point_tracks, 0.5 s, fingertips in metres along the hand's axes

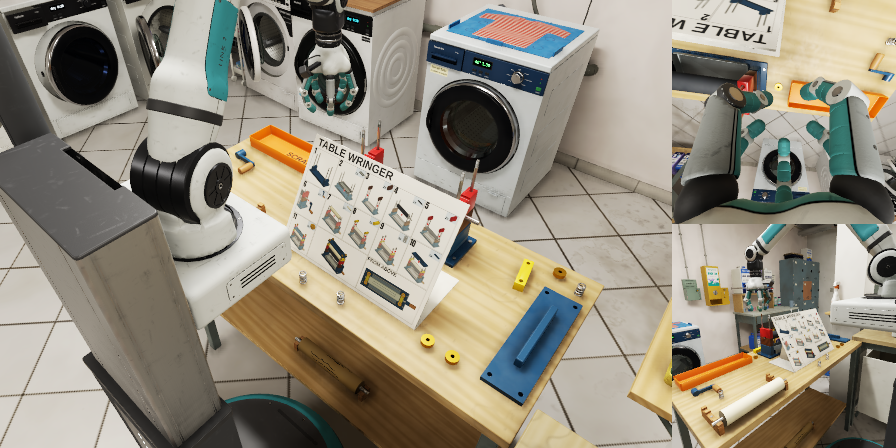R -16 -300 1189, 1 75 66, -6 -66 75, 62, tips 0 -34 147, 41 -14 147, 23 32 147, -26 35 147, -32 -10 147. Base. Camera 879, -1 -75 -67
0: (328.0, 54.8, 1.109)
1: (329.6, 110.3, 1.158)
2: (328.0, 94.7, 1.219)
3 thumb: (0.000, -0.034, 0.147)
4 index: (0.041, -0.014, 0.147)
5 middle: (0.023, 0.032, 0.147)
6 ring: (-0.026, 0.035, 0.147)
7 little: (-0.032, -0.010, 0.147)
base: (0.000, 0.000, 0.000)

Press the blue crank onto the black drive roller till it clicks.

0: (292.4, 75.7, 1.209)
1: (285.8, 124.1, 1.266)
2: (305.0, 112.3, 1.312)
3 thumb: (0.000, -0.037, 0.147)
4 index: (0.035, -0.012, 0.147)
5 middle: (0.022, 0.030, 0.146)
6 ring: (-0.022, 0.031, 0.146)
7 little: (-0.036, -0.012, 0.147)
